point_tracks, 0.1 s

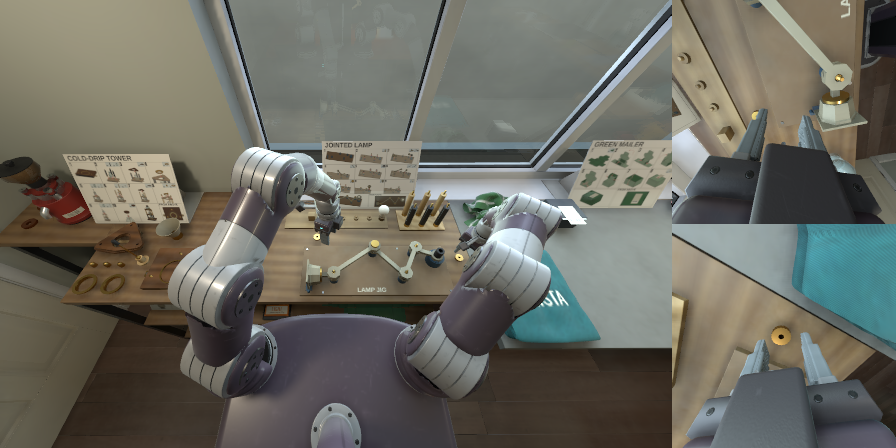R 498 116 869, 1 59 81, 64 62 -45, 45. L -25 40 786, 0 59 81, -42 74 -53, 44. Base. Head 0 54. Camera 825, 0 -58 -81
0: (479.4, 236.4, 0.772)
1: (456.0, 247.3, 0.884)
2: (471.2, 258.8, 0.854)
10: (326.7, 213.0, 0.689)
11: (323.7, 241.5, 0.769)
12: (331.7, 227.4, 0.803)
base: (0.000, 0.000, 0.000)
head: (-0.001, 0.948)

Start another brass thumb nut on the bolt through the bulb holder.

0: (479.4, 236.5, 0.772)
1: (456.0, 247.4, 0.884)
2: (471.1, 258.9, 0.854)
10: (312.7, 213.4, 0.688)
11: (312.8, 242.4, 0.767)
12: (317.9, 227.3, 0.804)
